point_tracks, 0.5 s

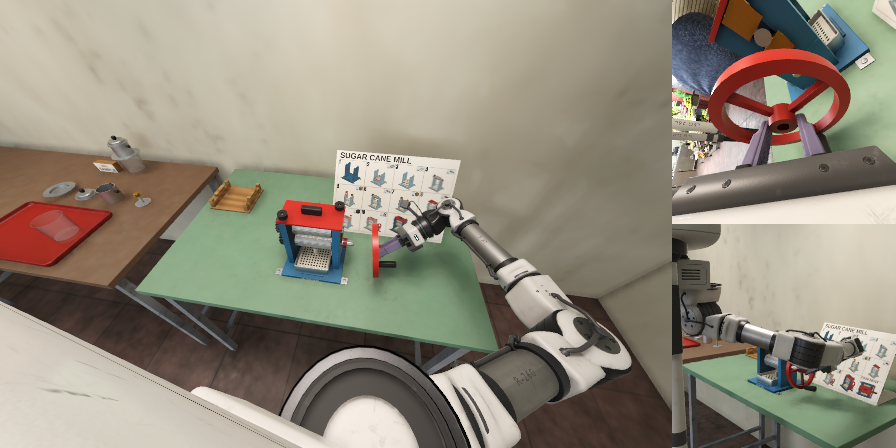R 134 82 672, -83 51 21, 16 -15 98, 35. Base. Camera 672, 0 -68 -73
0: (415.9, 230.1, 0.647)
1: (379.9, 252.8, 0.645)
2: (379.2, 247.9, 0.699)
base: (0.000, 0.000, 0.000)

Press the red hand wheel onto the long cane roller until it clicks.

0: (402.7, 230.8, 0.693)
1: (366.9, 246.4, 0.705)
2: (366.9, 245.0, 0.724)
